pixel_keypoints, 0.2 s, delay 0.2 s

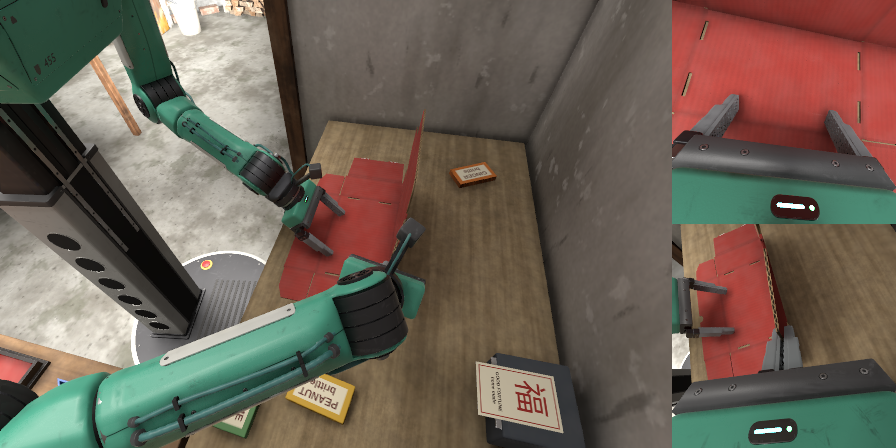R 87 76 557, 26 -9 96, 92 31 -22, 2. L -6 15 779, 69 57 45, -24 76 -60, 109. Base. Camera 633, -3 -63 -78

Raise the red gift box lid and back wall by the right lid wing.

R556598499547561504570577501 L459468511489549512503482515 B500500500
